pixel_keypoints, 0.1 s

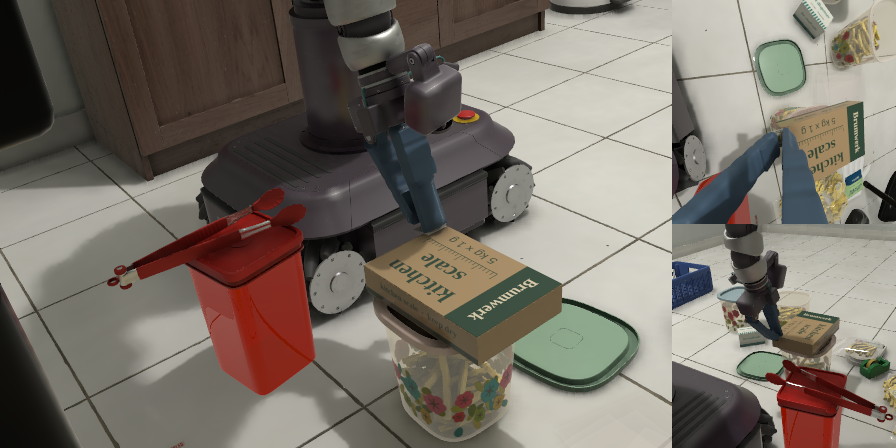R 126 -5 977, 33 93 18, 47 0 -88, 8. Camera 729, -13 -86 -50

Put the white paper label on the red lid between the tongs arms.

R566367500587494502601494497
